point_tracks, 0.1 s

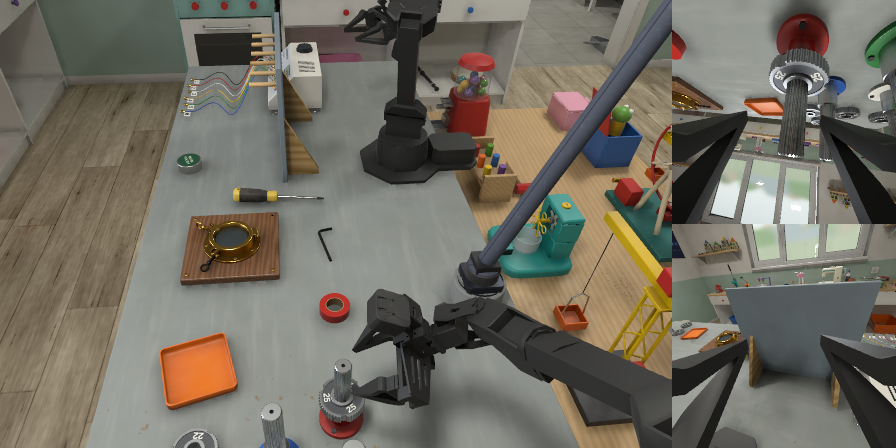R 45 -466 1259, -90 41 -16, -39 -58 71, 66. L 32 208 736, -75 43 50, -4 72 -69, 66. Camera 770, 1 -75 -66
0: (396.2, 17.0, 1.277)
1: (360.6, 39.4, 1.228)
2: (346.2, 28.2, 1.289)
10: (427.7, 341.1, 0.676)
11: (357.3, 396.4, 0.706)
12: (357.7, 341.4, 0.765)

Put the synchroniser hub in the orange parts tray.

0: (396.2, 17.0, 1.277)
1: (360.6, 39.5, 1.228)
2: (346.1, 28.2, 1.289)
10: (427.1, 341.1, 0.678)
11: (356.7, 396.0, 0.708)
12: (357.4, 341.2, 0.767)
